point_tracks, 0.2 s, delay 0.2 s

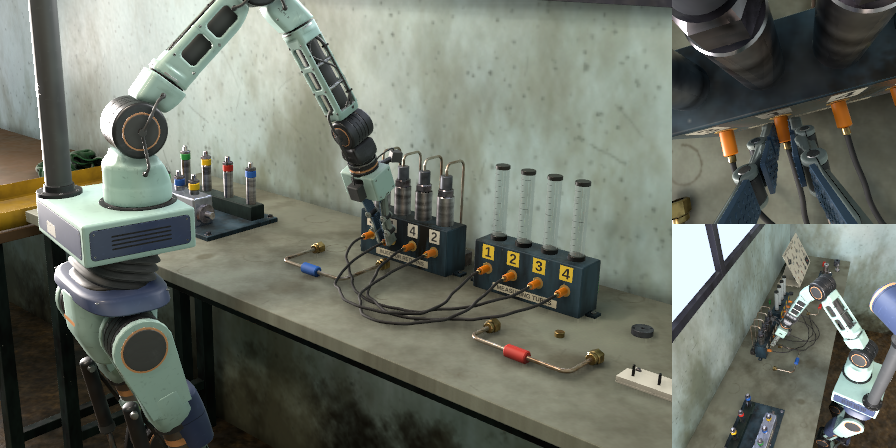R 110 24 2024, 27 79 56, 72 22 -66, 13. Base. Camera 700, 1 -95 -30
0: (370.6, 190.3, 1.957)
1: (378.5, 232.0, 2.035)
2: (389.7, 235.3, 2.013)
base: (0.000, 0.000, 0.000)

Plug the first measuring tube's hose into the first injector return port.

0: (369.6, 190.6, 1.955)
1: (374.3, 231.3, 2.039)
2: (392.0, 236.6, 2.005)
base: (0.000, 0.000, -0.001)
